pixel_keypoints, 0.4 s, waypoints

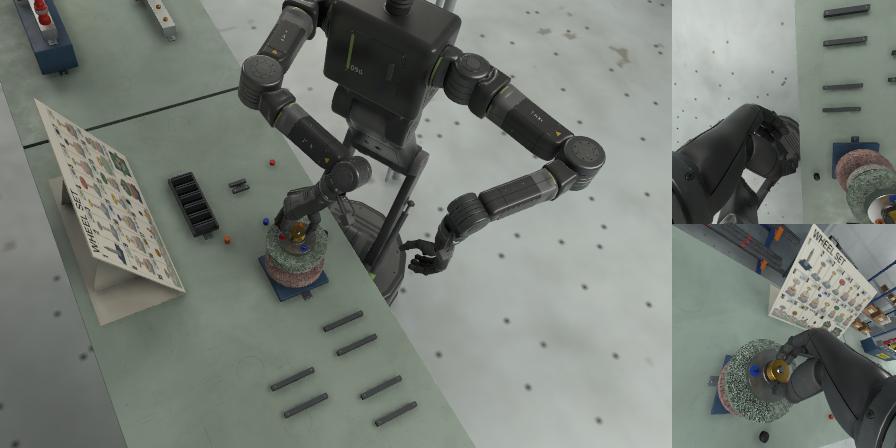R -90 16 1496, -12 56 82, -99 3 -16, 32, tips 16 22 125, 25 69 126, 7 70 125, -10 43 56, -22 42 51. L 173 77 1486, -75 5 66, -48 -74 -48, 40, tips 15 -19 124, 21 -74 125, 4 -75 125, -12 -75 122, -28 -77 109. Base. Camera 2294, 11 -56 -82

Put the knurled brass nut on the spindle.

R465464499469497507453520492t499496500i499507499m500504500r500499503l500499503 L616545500567535501576558499t500500500i500501500m500500500r500500500l500500500 B500500500
